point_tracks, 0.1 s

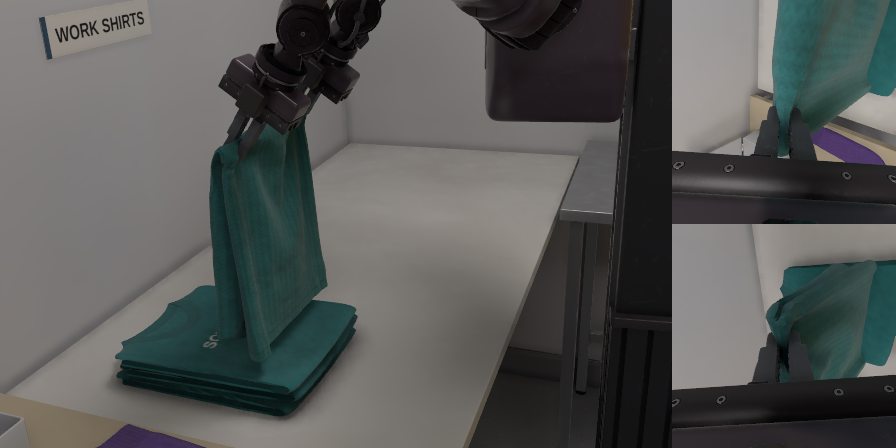R -70 -172 1224, -48 71 51, 79 61 -9, 8. L -141 -106 1068, -48 71 51, 79 61 -10, 9. Base. Camera 687, -6 -93 -37
0: (327.0, 54.7, 1.163)
1: (284.4, 111.0, 1.226)
2: (298.0, 121.3, 1.223)
10: (272.2, 78.0, 1.006)
11: (242.6, 153.5, 1.066)
12: (226.7, 141.3, 1.069)
base: (0.000, 0.000, 0.000)

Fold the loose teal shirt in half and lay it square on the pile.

0: (319.5, 54.4, 1.167)
1: (278.4, 111.2, 1.229)
2: (290.0, 120.1, 1.227)
10: (263.8, 78.0, 1.010)
11: (233.5, 152.3, 1.070)
12: (219.9, 141.8, 1.072)
